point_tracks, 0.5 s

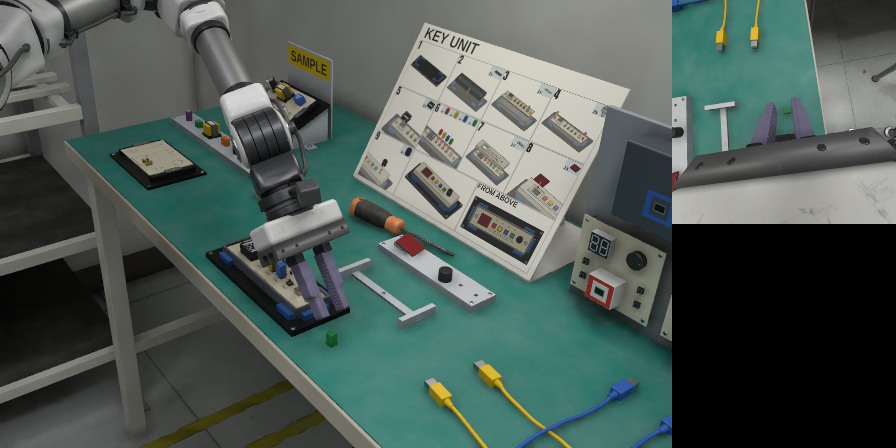R -8 100 928, 38 92 -3, -77 30 -57, 22. Base. Camera 602, 2 -87 -49
0: (291.8, 214.3, 0.932)
1: (341.4, 297.6, 0.940)
2: (315.4, 309.6, 0.916)
base: (0.000, 0.000, 0.000)

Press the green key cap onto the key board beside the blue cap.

0: (291.3, 219.5, 0.932)
1: (341.8, 302.1, 0.940)
2: (316.3, 314.5, 0.916)
